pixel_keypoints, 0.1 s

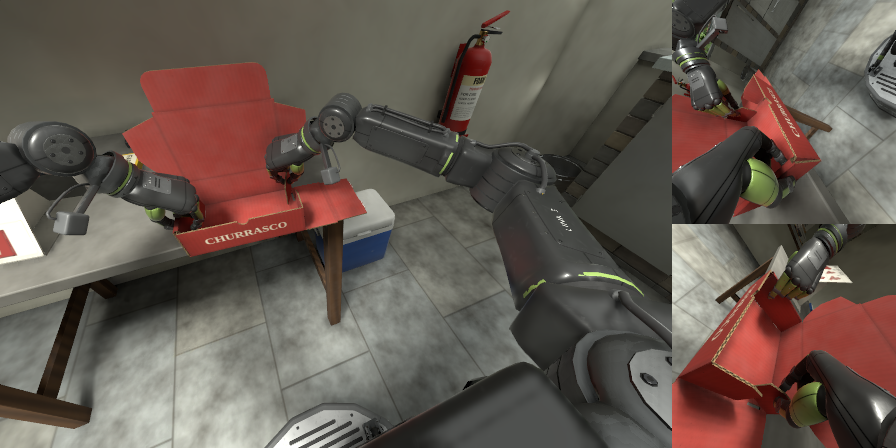R -118 -105 608, -12 33 93, -99 0 -13, 0, tips 15 39 123, 17 55 124, 6 45 63, -10 43 56, -22 41 51. L -307 6 516, -24 52 82, -93 12 -36, 4, tips 15 -35 123, 15 -63 125, 7 -45 63, -10 -43 56, -22 -42 51. Base. Camera 426, 0 -70 -72

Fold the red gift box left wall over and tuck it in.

R446380482454428485446428485t500499500i499501500r500500500l500500500 L331447501344504503353502499t502487496i503516495m500499499r500500500l500500499 B500500500
